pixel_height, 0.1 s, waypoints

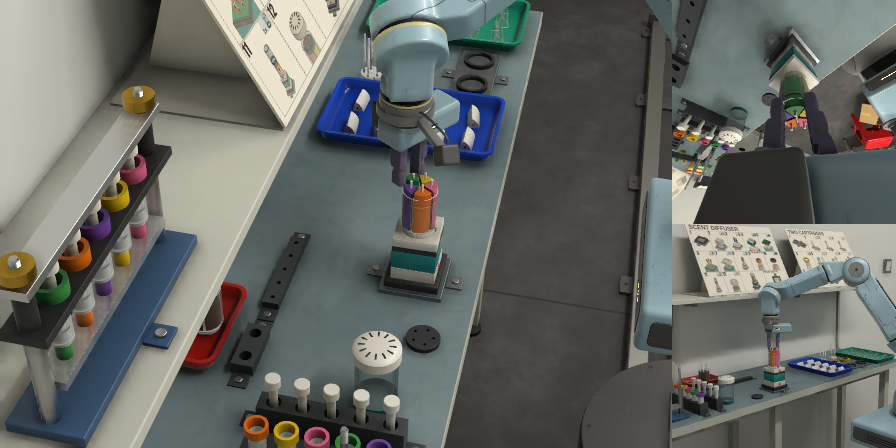R 81 835 1126, 0 100 -1, 75 1 66, 20. Camera 1001, 0 63 78, 100 0 0

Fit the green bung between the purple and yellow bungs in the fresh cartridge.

R401175162500500500510
